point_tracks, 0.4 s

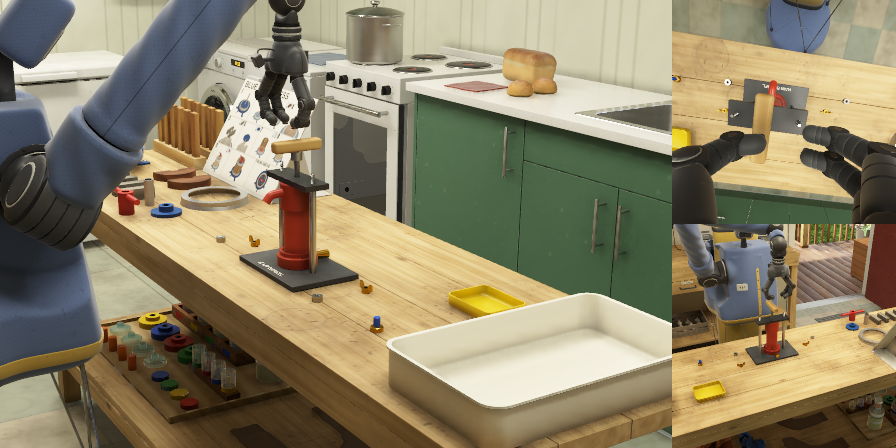R -102 -205 2211, -1 96 29, -59 -24 77, 40, tips 0 -32 158, 15 30 160, -15 31 160. Camera 742, 0 -96 -28
0: (285.9, 66.8, 2.177)
1: (294.0, 126.8, 2.188)
2: (278.1, 122.0, 2.234)
3: (0.000, -0.032, 0.158)
4: (0.015, 0.030, 0.160)
5: (-0.015, 0.031, 0.160)

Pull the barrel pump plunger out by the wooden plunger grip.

0: (295.3, 71.3, 2.158)
1: (303.1, 131.9, 2.167)
2: (288.7, 127.0, 2.216)
3: (0.000, -0.032, 0.159)
4: (0.015, 0.030, 0.161)
